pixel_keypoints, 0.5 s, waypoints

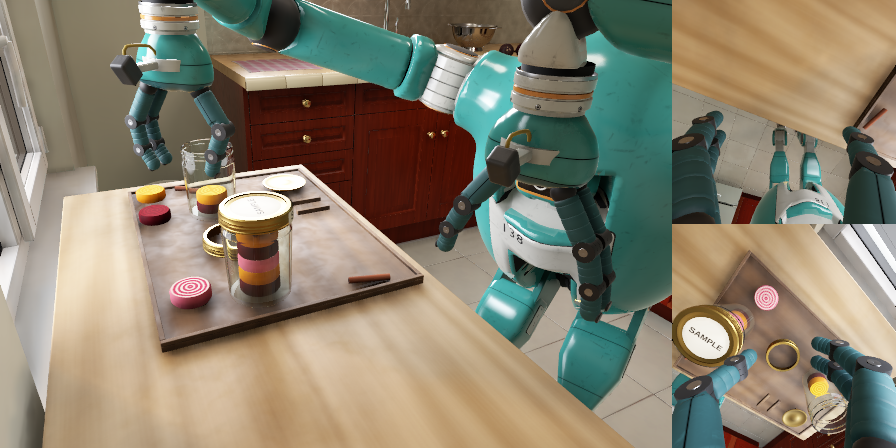R -185 -78 589, -4 89 46, -94 -20 29, 59, tips 0 -39 145, 12 38 146, -12 37 146. L 167 39 451, -2 89 45, -71 -33 63, 126, tips 0 75 145, 12 -74 147, -12 -74 147. Base. Camera 363, 2 -89 -45

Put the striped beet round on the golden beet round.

R333275468363446439332415499t500499500i500500500m500501500 L703375500 B500500500
